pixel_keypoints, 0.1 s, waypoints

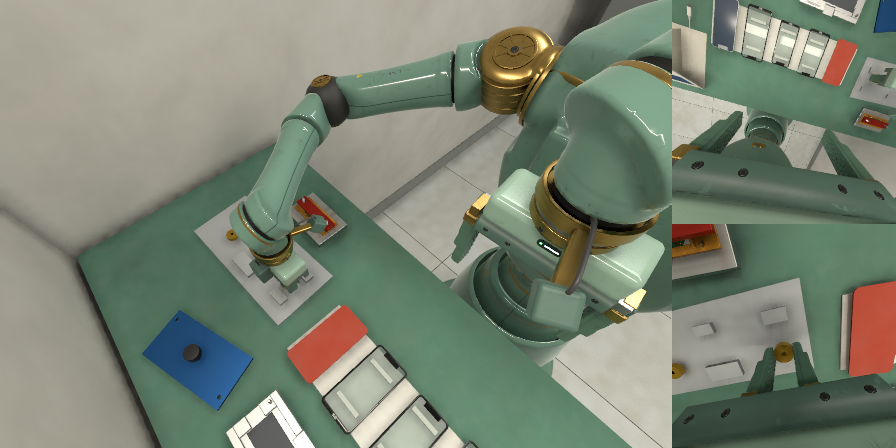R -97 112 667, 5 56 82, 70 57 -43, 25. L 181 64 348, 5 57 82, -69 -57 44, 110. Base. Camera 657, -5 -57 -82

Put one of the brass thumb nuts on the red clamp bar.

R437525484443565483454582489 L736489499 B500500500
